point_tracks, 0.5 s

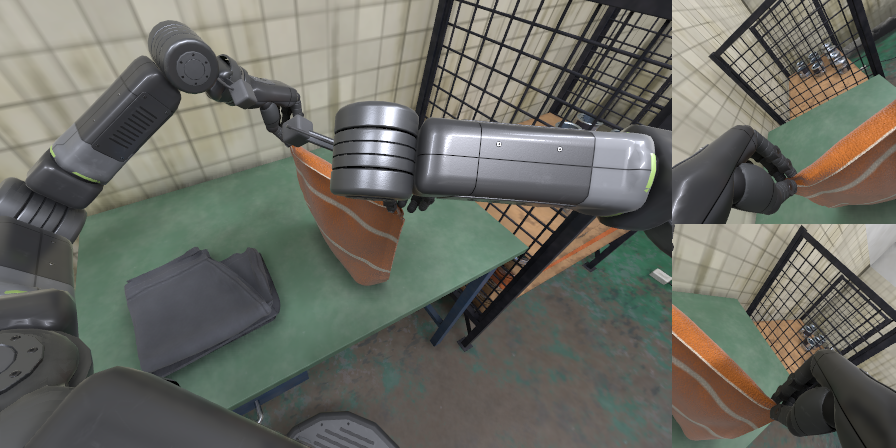R 92 -36 456, 9 53 84, 53 -74 41, 0, tips 16 38 125, 22 53 126, 5 51 124, -12 47 121, -28 49 109. L -88 -167 571, 14 56 82, -73 62 -30, 0, tips 16 -40 124, 22 -54 126, 5 -55 127, -13 -47 122, -28 -49 109. Base. Head 20 49. Camera 1479, 0 -66 -75
0: (402.0, 140.4, 0.355)
1: (391.4, 204.4, 0.452)
2: (397.1, 195.3, 0.460)
3: (0.016, 0.038, 0.125)
4: (0.022, 0.053, 0.126)
5: (0.005, 0.051, 0.124)
6: (-0.012, 0.047, 0.121)
7: (-0.028, 0.049, 0.109)
10: (270.1, 77.9, 0.473)
11: (285.7, 140.0, 0.568)
12: (293.6, 134.5, 0.574)
13: (0.016, -0.040, 0.124)
14: (0.022, -0.054, 0.126)
15: (0.005, -0.055, 0.127)
16: (-0.013, -0.047, 0.122)
17: (-0.028, -0.049, 0.109)
base: (0.000, 0.000, 0.000)
head: (0.350, 0.851)

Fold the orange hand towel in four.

0: (411.0, 88.0, 0.300)
1: (399.2, 169.3, 0.401)
2: (405.5, 158.8, 0.409)
3: (0.020, 0.079, 0.102)
4: (0.018, 0.027, 0.114)
5: (0.005, 0.043, 0.120)
7: (-0.027, 0.049, 0.109)
10: (257.5, 30.8, 0.419)
11: (281.1, 105.9, 0.517)
12: (289.7, 99.7, 0.521)
13: (0.020, -0.077, 0.103)
14: (0.019, -0.031, 0.115)
15: (0.005, -0.041, 0.120)
head: (0.347, 0.848)
